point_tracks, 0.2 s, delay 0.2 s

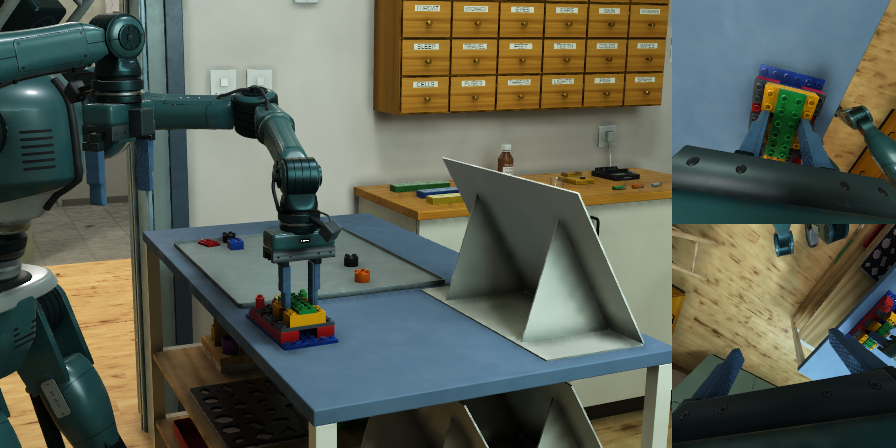R -298 -49 1247, 0 98 21, 33 -20 92, 110. L -61 126 1490, 0 98 21, -91 8 -41, 38. Base. Camera 503, 0 -98 -21
0: (117.7, 101.7, 1.221)
1: (95.2, 196.0, 1.187)
2: (146.1, 180.8, 1.307)
10: (298.1, 228.6, 1.465)
11: (282.4, 300.7, 1.479)
12: (314.2, 296.6, 1.502)
base: (0.000, 0.000, 0.000)

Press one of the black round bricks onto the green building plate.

0: (117.6, 101.9, 1.221)
1: (95.1, 196.2, 1.187)
2: (146.0, 181.0, 1.307)
10: (303.2, 208.0, 1.491)
11: (286.6, 279.3, 1.504)
12: (320.0, 275.2, 1.529)
